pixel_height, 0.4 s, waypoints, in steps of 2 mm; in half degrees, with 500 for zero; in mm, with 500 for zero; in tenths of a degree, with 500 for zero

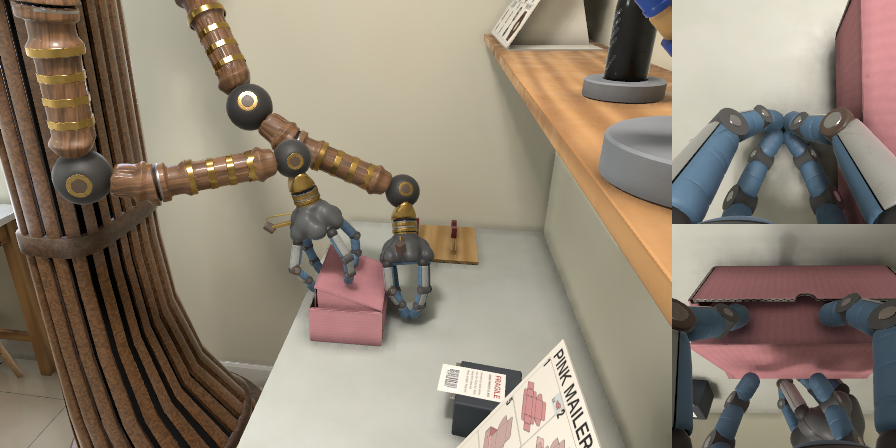R -16 604 1096, 30 95 -5, 78 -21 59, 95, tips 0 -59 178, 60 -1 179, 0 55 178, -54 0 178. L 160 699 1079, 3 87 -48, -85 -23 -48, 6, tips 0 12 179, 13 0 179, 0 -13 179, -13 0 179. Base. Camera 1490, -1 40 92, 100 2 0

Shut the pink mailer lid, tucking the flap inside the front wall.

R330277435503499516479t500510499i487500498m500491499r509500498 L408309395500500499501t500500500i499500500m500500500r500501500 B500500500
